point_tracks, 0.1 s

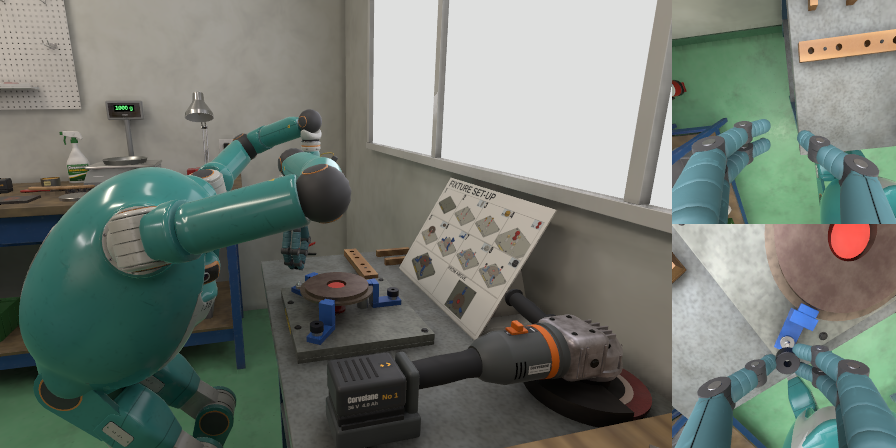R -89 90 1019, 3 97 25, -32 25 -91, 16, tips 0 -15 145, 12 17 146, -12 19 146. L -76 -86 1339, 1 97 26, 6 26 -96, 29, tips 0 23 145, 12 -23 147, -12 -22 146. Base. Camera 455, -1 -97 -26
0: (295.7, 211.7, 0.989)
1: (301.3, 257.6, 1.036)
2: (295.2, 262.5, 1.002)
3: (0.000, -0.015, 0.145)
4: (0.012, 0.017, 0.146)
5: (-0.012, 0.019, 0.146)
10: (310.1, 158.1, 1.308)
11: (311.1, 197.6, 1.316)
12: (311.0, 194.6, 1.363)
13: (0.000, 0.023, 0.145)
14: (0.012, -0.023, 0.147)
15: (-0.012, -0.022, 0.146)
base: (0.000, 0.000, 0.000)

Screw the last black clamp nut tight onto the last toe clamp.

0: (295.8, 213.8, 0.990)
1: (300.2, 260.4, 1.030)
2: (296.5, 263.4, 1.010)
3: (0.000, 0.006, 0.133)
4: (0.012, -0.002, 0.139)
5: (-0.012, 0.000, 0.139)
10: (310.1, 158.2, 1.308)
11: (311.1, 197.6, 1.316)
12: (311.0, 194.6, 1.363)
13: (0.000, 0.024, 0.145)
14: (0.012, -0.023, 0.146)
15: (-0.012, -0.022, 0.147)
